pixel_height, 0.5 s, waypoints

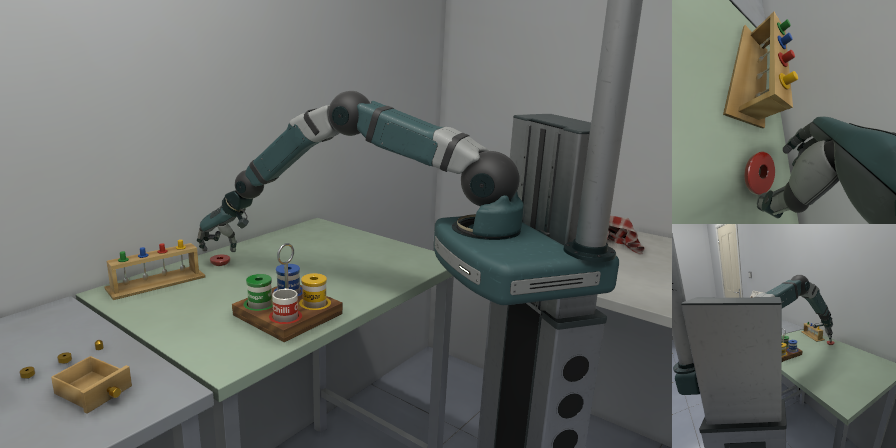R -332 566 1511, 4 94 34, -100 1 9, 44, tips 15 7 124, 15 87 125, 6 43 74. Base. Camera 614, 0 31 95, 100 0 0

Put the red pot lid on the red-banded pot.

R218252033500500500499t500500500i500500500m499500500 B500500500
